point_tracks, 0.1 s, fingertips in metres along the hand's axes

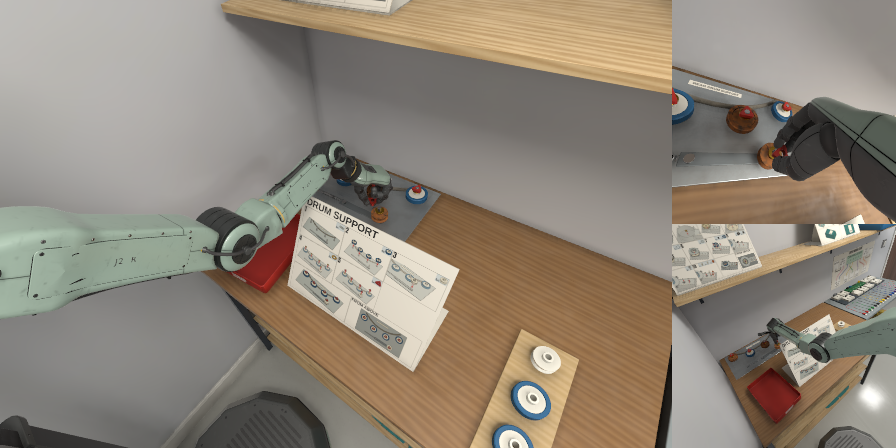R 111 -79 1026, 10 64 76, 92 -36 17, 15, tips 19 39 149, 31 70 150, 8 76 150, -13 50 71. Base. Camera 855, -10 -64 -76
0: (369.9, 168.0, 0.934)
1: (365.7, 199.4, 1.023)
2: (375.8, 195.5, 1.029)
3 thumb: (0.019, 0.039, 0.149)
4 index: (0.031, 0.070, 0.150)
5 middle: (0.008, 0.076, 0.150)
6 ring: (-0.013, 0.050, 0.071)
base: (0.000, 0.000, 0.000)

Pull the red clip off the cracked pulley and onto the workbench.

0: (357.7, 172.4, 0.940)
1: (356.6, 202.3, 1.031)
2: (362.9, 200.6, 1.032)
3 thumb: (0.020, 0.045, 0.148)
4 index: (0.030, 0.067, 0.149)
5 middle: (0.008, 0.073, 0.149)
6 ring: (-0.013, 0.050, 0.072)
